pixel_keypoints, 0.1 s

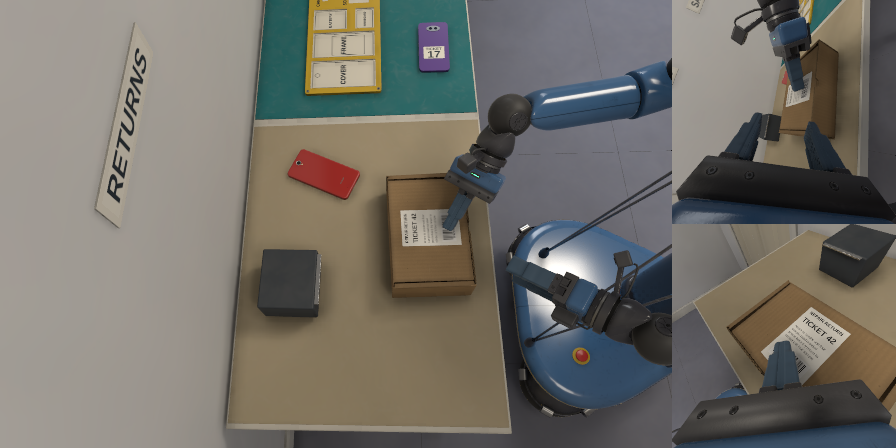R 221 -3 1003, -38 84 39, -82 -50 28, 0. L 312 82 887, -74 -39 55, 43 35 83, 60. Base. Camera 1038, -8 -38 -92

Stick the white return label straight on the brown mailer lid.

R644391481623483479605469484 L752620501 B500500500
